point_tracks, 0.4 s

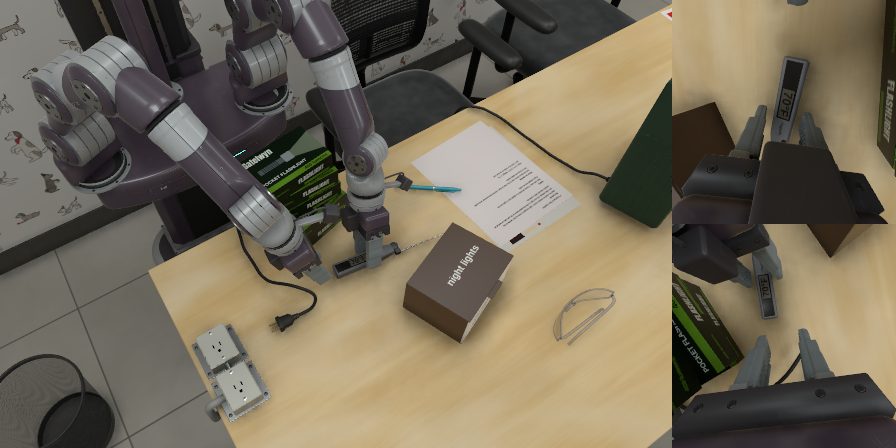R -33 78 999, 39 44 81, 42 70 -58, 38. L 62 58 1084, 5 79 61, -39 -54 74, 44. Camera 954, -3 -56 -83
0: (286.0, 238.4, 0.902)
1: (310.3, 254.4, 1.016)
2: (323.1, 277.9, 0.982)
10: (365.6, 202.6, 1.011)
11: (359.8, 243.1, 1.108)
12: (374.0, 262.2, 1.060)

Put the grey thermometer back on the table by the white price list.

0: (284.1, 239.8, 0.885)
1: (292.7, 269.3, 0.994)
2: (305.7, 292.6, 0.958)
10: (370.2, 192.3, 1.013)
11: (366.4, 236.4, 1.103)
12: (377.1, 249.1, 1.070)
